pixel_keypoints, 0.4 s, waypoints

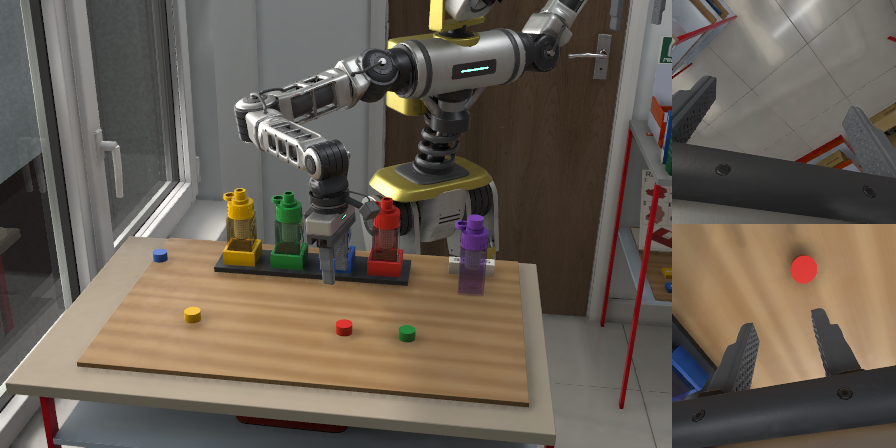R -2 82 1570, 7 91 40, -38 40 -83, 47. L 639 -431 1876, 0 91 42, 88 -20 43, 110. Base. Camera 847, 0 -91 -42

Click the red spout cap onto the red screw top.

R507521489514600491500626490 L805124500 B500500500
